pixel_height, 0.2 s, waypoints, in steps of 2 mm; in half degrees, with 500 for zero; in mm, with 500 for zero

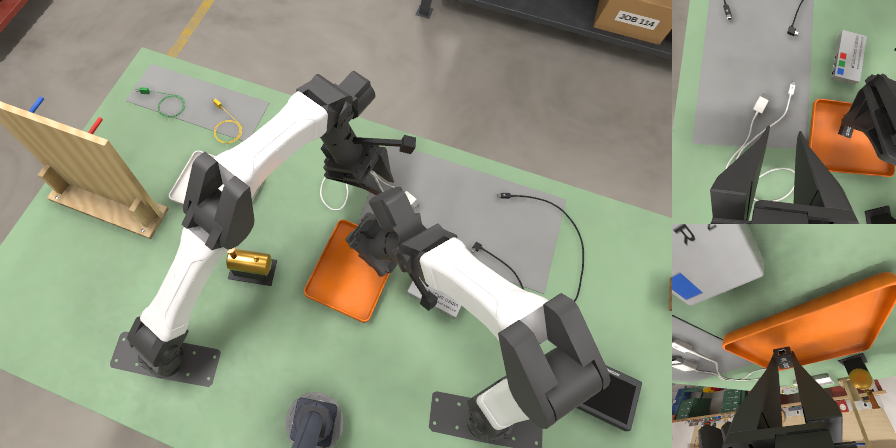R 72 931 338, -43 83 35, -62 1 -78, 19. L 95 867 466, 42 88 -21, -47 1 -88, 36. Camera 1810, 0 91 41, 100 0 0

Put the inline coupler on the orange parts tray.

R374262431498500499490 L384185472
